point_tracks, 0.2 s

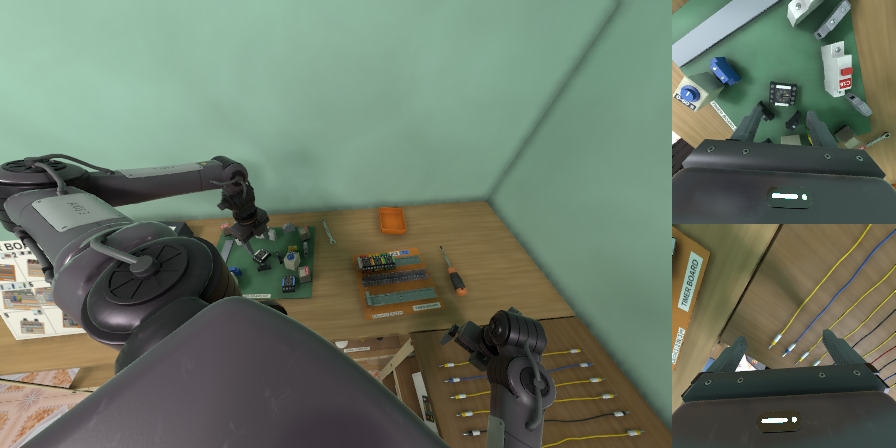R 335 342 572, 0 67 74, 73 51 -46, 110. L -263 65 761, 0 67 75, 50 -65 58, 65. Base. Head 43 48. Camera 714, 0 -67 -75
0: (490.5, 344.4, 0.482)
1: (442.0, 338.0, 0.601)
2: (493.0, 377.8, 0.542)
10: (247.2, 218.1, 0.671)
11: (266.1, 233.8, 0.785)
12: (248.5, 251.2, 0.736)
base: (0.000, 0.000, 0.000)
head: (0.750, 0.838)

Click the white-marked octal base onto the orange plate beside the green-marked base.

0: (490.7, 344.4, 0.483)
1: (442.1, 338.1, 0.602)
2: (493.1, 377.9, 0.542)
10: (244.8, 219.3, 0.676)
11: (264.1, 234.9, 0.790)
12: (246.1, 252.1, 0.741)
base: (0.000, 0.000, -0.001)
